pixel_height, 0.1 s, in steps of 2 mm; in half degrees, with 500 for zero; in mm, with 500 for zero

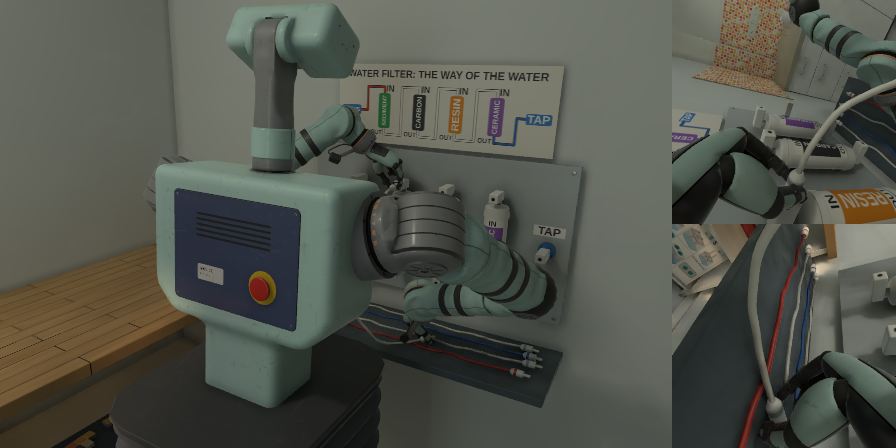R 226 642 1206, 48 85 22, -42 0 91, 15, tips 12 20 104, 13 59 105, 5 37 62. L 146 278 1301, 31 88 36, -85 9 51, 2, tips 15 -29 104, 14 -50 105, 6 -38 52. Camera 1433, 0 28 96, 100 -1 0

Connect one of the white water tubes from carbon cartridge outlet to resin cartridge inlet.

R423336397500500500501t501500500i500500501m500501501 L393184577500500500498t503466481i506533480m500500500
